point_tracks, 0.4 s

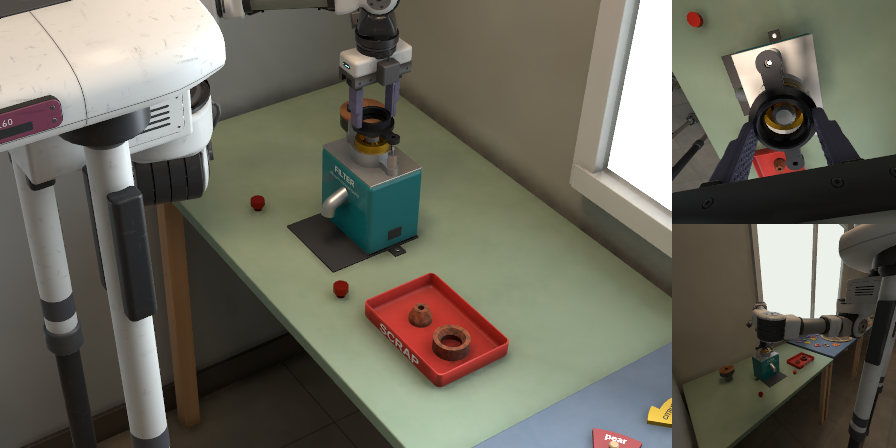R 62 -182 1849, -2 80 60, 84 -32 44, 57. Base. Camera 1212, 2 -79 -61
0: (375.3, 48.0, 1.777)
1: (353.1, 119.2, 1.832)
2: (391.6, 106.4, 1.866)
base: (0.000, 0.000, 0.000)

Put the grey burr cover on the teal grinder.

0: (375.1, 59.1, 1.789)
1: (355.5, 128.8, 1.846)
2: (389.0, 117.5, 1.876)
